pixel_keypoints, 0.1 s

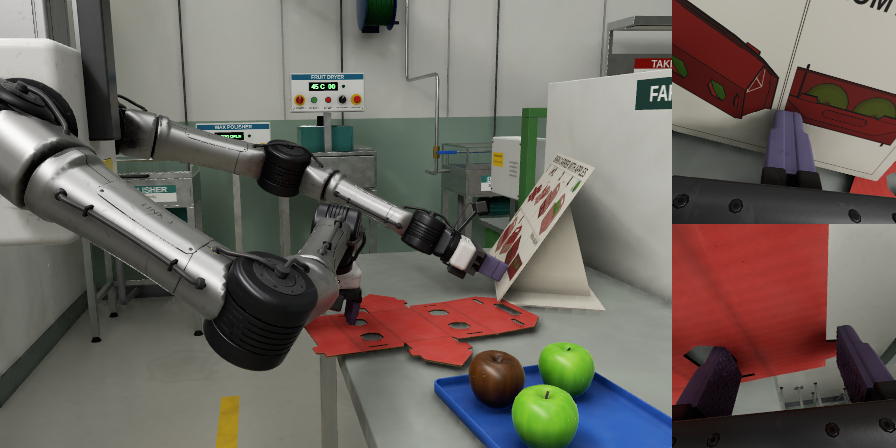R -20 161 1010, -12 90 42, -96 0 -27, 82. L 334 96 1197, 89 45 -1, -10 17 -98, 0. Base. Camera 1209, -2 -98 -18

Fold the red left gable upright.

R496553492514644489459644492 L608531500661572501659568501 B500500500
